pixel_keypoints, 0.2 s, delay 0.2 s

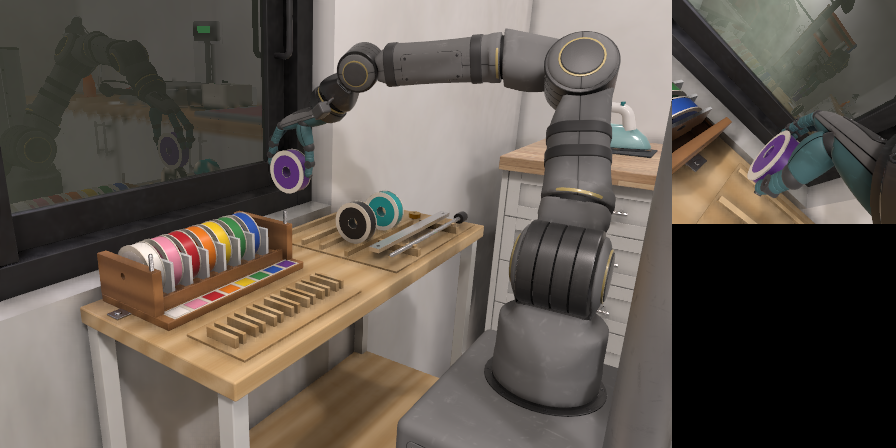R -79 -104 965, -14 91 39, -80 -34 50, 69, tips 13 -1 105, 18 81 106, 3 81 105. Base. Camera 322, 2 -95 -30

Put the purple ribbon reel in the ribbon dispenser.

R436332401435450424403418412t500516500i500491501m500495500 B500500500
